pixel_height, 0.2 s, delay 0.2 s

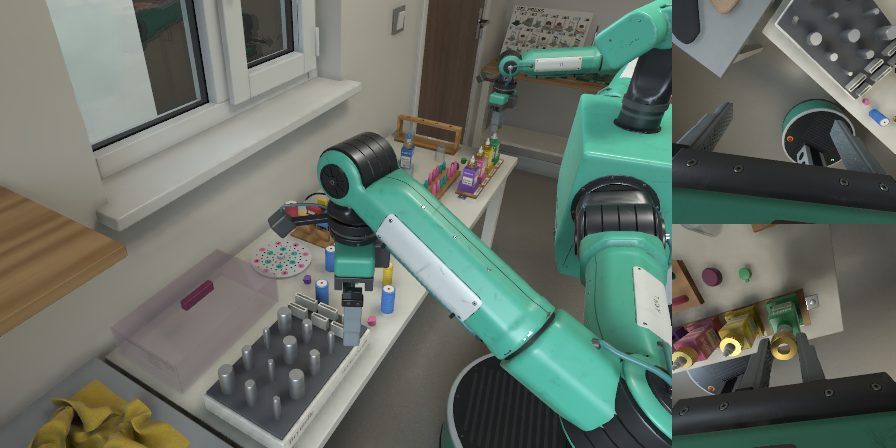R 535 647 1521, -1 100 -1, 62 2 78, 28. L 21 468 490, -2 100 -1, 3 1 100, 110. Base. Camera 783, 0 56 83, 100 0 0

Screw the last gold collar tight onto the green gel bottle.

R494133109500500500490 L351303315 B500500500
